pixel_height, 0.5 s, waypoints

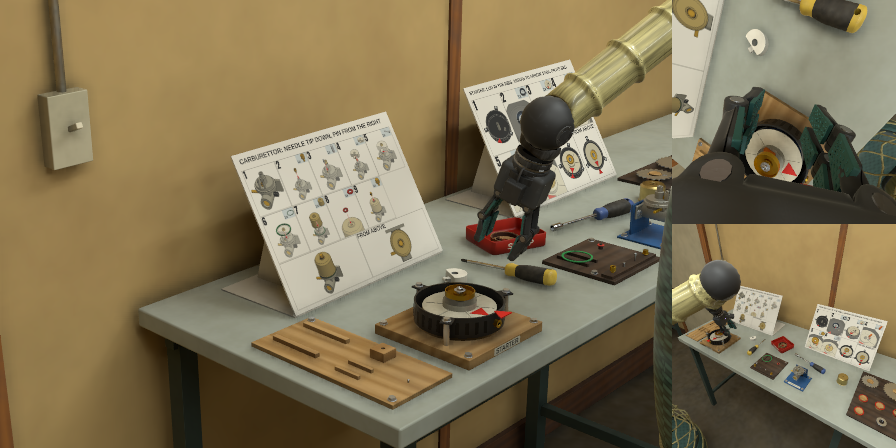R 280 673 1805, -24 94 24, 79 33 -51, 56. Camera 809, 0 34 94, 100 1 0

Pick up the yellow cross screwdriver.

R518228136486570515500
